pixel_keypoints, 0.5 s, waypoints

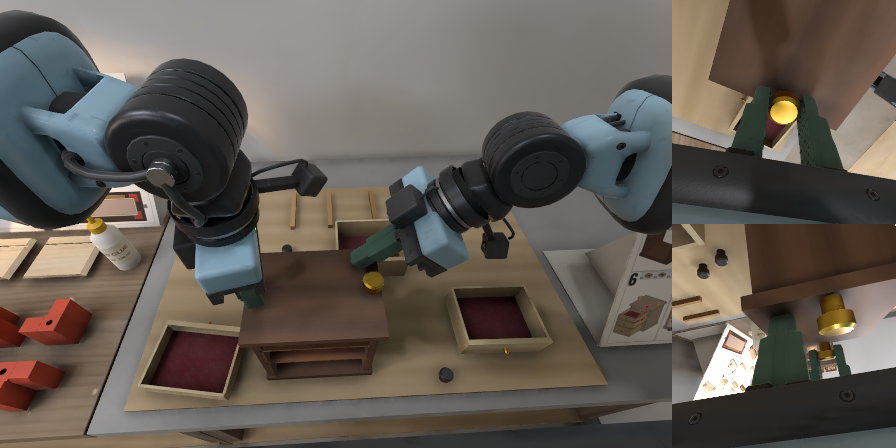R 34 43 395, -68 49 54, 5 77 -64, 0. L -99 73 363, 0 64 77, 26 74 -62, 24. Base. Head -3 50. Camera 521, 0 -64 -77

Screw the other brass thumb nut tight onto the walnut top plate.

R603483521524544520526564520 L387493504424619499408566507 E500500
